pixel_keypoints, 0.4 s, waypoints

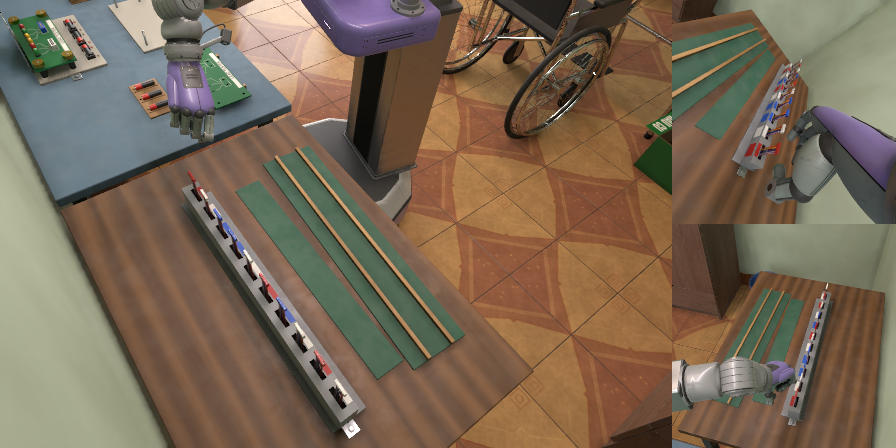R -266 -169 869, -30 64 71, 44 75 -49, 20, tips 17 21 105, 17 75 105, 6 36 87, -9 31 78, -18 32 70. Base. Camera 1593, 7 -58 -81

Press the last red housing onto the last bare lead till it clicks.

done
